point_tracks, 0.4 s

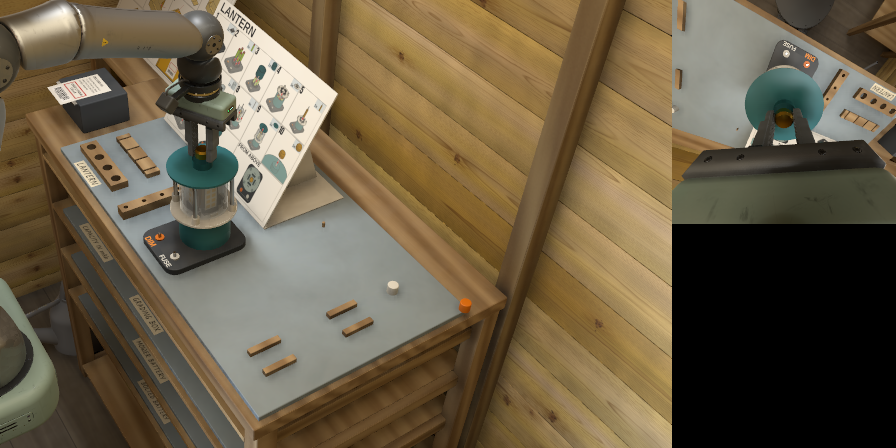R -232 -127 1448, -8 75 66, -91 -33 26, 26. Camera 1100, 8 -75 -66
0: (199.6, 91.1, 1.368)
1: (212.8, 154.0, 1.442)
2: (190.0, 145.9, 1.454)

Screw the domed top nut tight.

0: (199.6, 91.0, 1.368)
1: (216.5, 155.4, 1.440)
2: (186.5, 144.4, 1.456)
